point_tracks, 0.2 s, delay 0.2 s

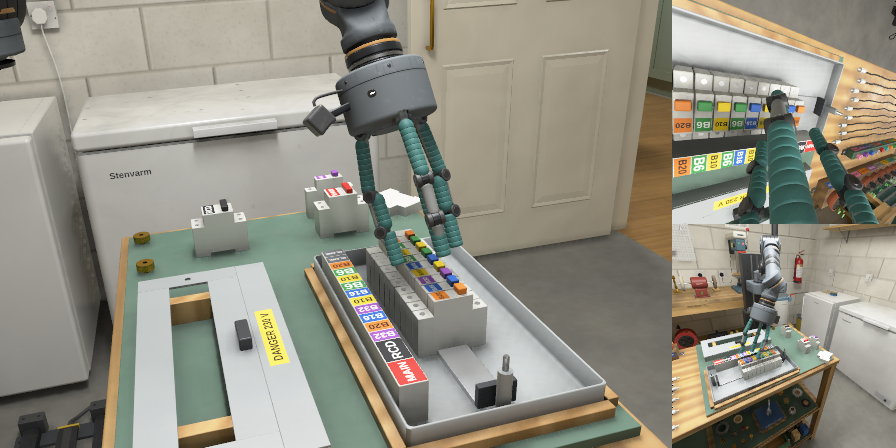R 102 22 701, 28 96 0, 89 -26 -37, 66. Base. Camera 428, -5 -92 -40
0: (397.4, 138.3, 0.701)
1: (392.4, 253.1, 0.717)
2: (466.4, 233.4, 0.685)
base: (0.000, 0.000, 0.000)

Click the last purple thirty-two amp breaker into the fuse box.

0: (369.6, 117.8, 0.787)
1: (361.4, 220.6, 0.802)
2: (426.9, 204.2, 0.772)
